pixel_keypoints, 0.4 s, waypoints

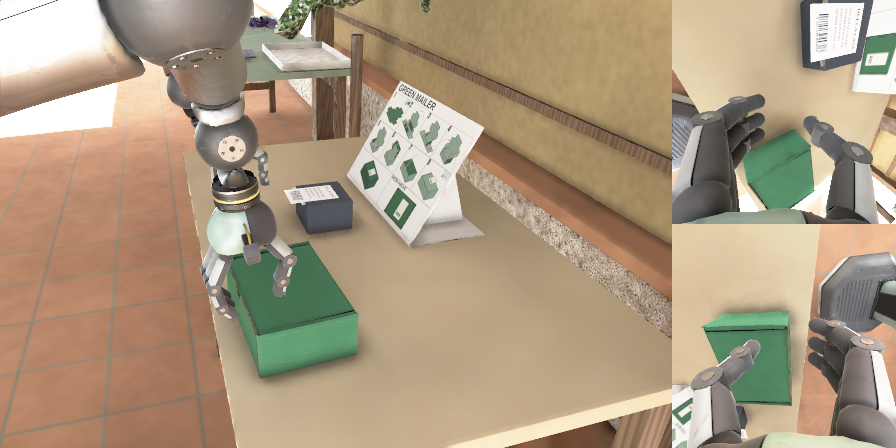R -118 99 802, 7 87 49, -93 24 -29, 56, tips 0 -38 145, 23 36 146, 0 36 147, -23 36 146. L -181 -81 1176, 42 75 50, 90 -41 -15, 45, tips 0 32 145, 23 -30 147, 0 -30 146, -23 -31 147. Base. Camera 631, 1 -88 -47

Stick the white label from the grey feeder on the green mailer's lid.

R406494500444591501390614499t500500500i500500500m500500500r500500500 L391376565438420563421443561t500492499i500505499m500506499r500506499 B500501500
